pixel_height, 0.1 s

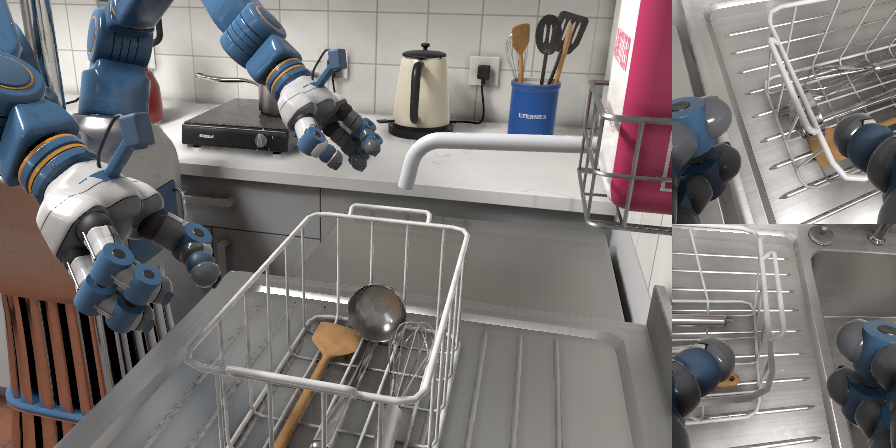R -130 237 475, 73 54 -41, -41 -13 -90, 50, tips 0 -37 116, 15 36 118, -15 36 118. L 14 239 852, 59 60 -53, -57 -15 -81, 51, tips 0 38 116, 15 -36 117, -15 -36 117. Camera 464, 0 37 93, 100 0 0

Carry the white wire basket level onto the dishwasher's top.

R185292223499507500501t500500500i500500500m500500500 L345159224498489496499t500501500i500500500m500500500
